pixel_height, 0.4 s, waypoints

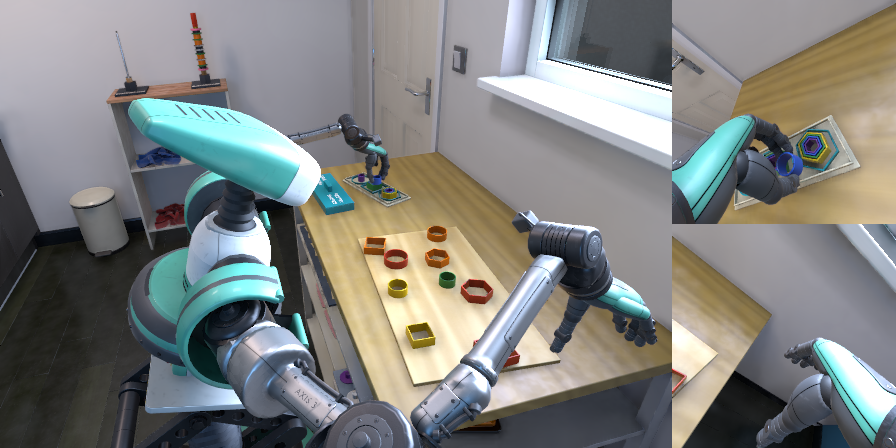R 359 502 505, 0 100 0, 97 0 25, 96, tips 15 -12 123, 21 106 124, 4 106 125, -13 107 122, -28 104 102. L 106 622 1387, 0 100 -1, -75 -1 -66, 28, tips 15 -24 124, 24 -67 125, 6 -67 126, -10 -40 64, -22 -39 58. Base. Camera 696, -2 50 87, 100 5 0

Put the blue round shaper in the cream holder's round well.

R591336194 L363165071500496500486t500497499i500501500m500502499r500500500l500500500 B500500500
